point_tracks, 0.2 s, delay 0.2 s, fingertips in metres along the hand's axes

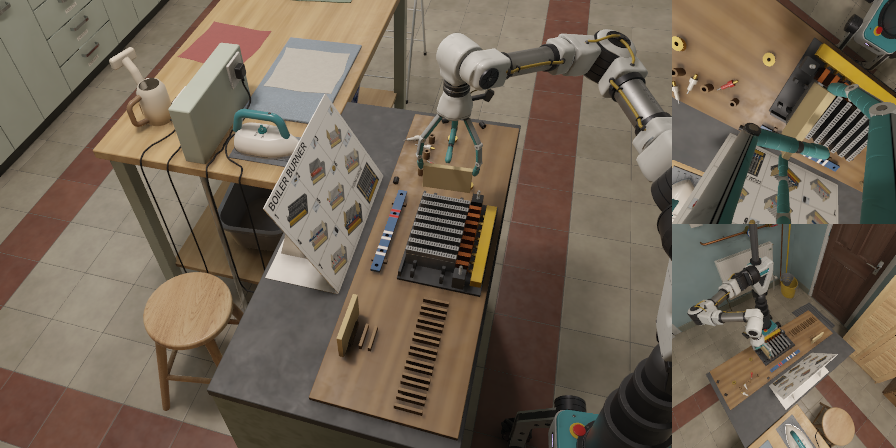R 284 -163 1505, 7 67 74, -28 73 -63, 121, tips 0 53 154, 64 35 202, -65 36 201. Base. Camera 1202, -7 -67 -74
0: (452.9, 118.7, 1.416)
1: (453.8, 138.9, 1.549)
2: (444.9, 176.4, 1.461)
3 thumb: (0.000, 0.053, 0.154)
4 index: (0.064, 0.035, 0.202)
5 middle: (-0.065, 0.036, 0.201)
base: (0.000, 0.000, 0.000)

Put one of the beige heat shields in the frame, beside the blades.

0: (454.9, 125.3, 1.448)
1: (456.3, 146.6, 1.575)
2: (446.6, 179.4, 1.497)
4 index: (0.057, 0.034, 0.202)
5 middle: (-0.058, 0.034, 0.202)
